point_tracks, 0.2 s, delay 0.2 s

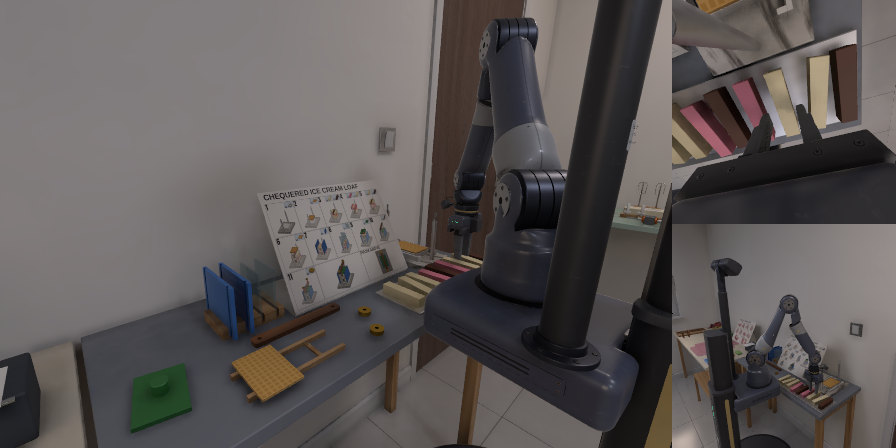R 379 88 954, 0 97 24, 76 -16 63, 37. Base. Camera 385, 0 -97 -25
0: (464.6, 213.4, 0.925)
1: (455.8, 254.4, 0.936)
2: (465.3, 250.3, 0.972)
base: (0.000, 0.000, 0.000)

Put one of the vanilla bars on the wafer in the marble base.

0: (463.9, 217.2, 0.930)
1: (455.4, 257.7, 0.943)
2: (464.0, 253.9, 0.976)
